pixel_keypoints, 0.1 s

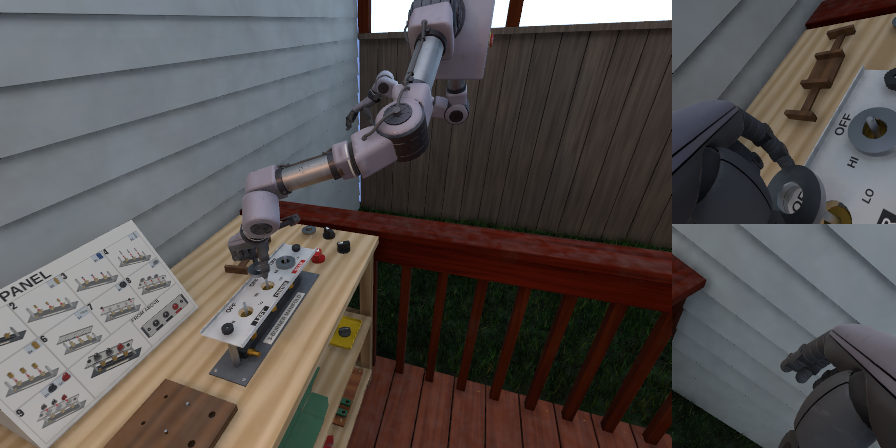R 111 -435 1577, 5 87 49, -93 -14 33, 96, tips 15 -12 123, 26 105 124, 5 106 125, -16 106 122, -40 102 103. L -196 107 878, 4 87 49, 63 36 -69, 33, tips 14 -12 124, 23 -76 126, 5 -45 63, -12 -43 55, -28 -40 51. Base. Camera 686, -4 -87 -49

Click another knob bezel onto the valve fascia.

R523314500t500500500 L415505504426571509419561498t502488499i499512498m500500500r500501501l500500500 B500500500
